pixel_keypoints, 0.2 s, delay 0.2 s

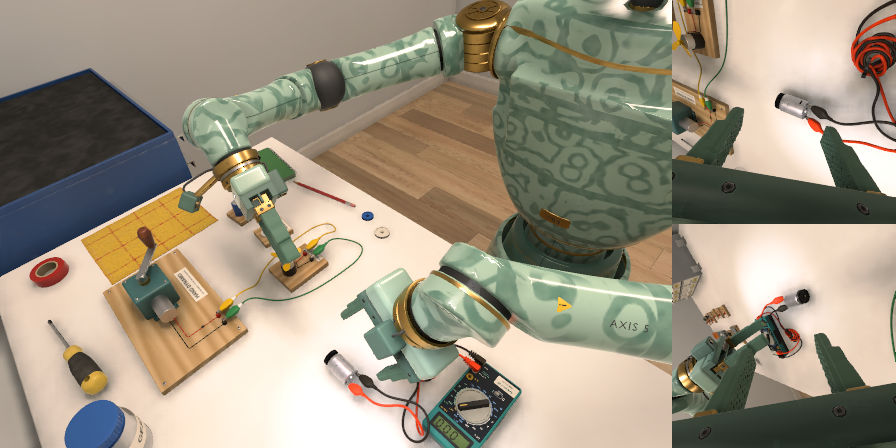R -69 42 562, 49 87 0, -22 12 97, 60. L 42 153 514, -37 44 82, 52 83 -21, 78. Camera 572, -8 -72 -69

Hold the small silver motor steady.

R409434500 L574646502553715518501642487
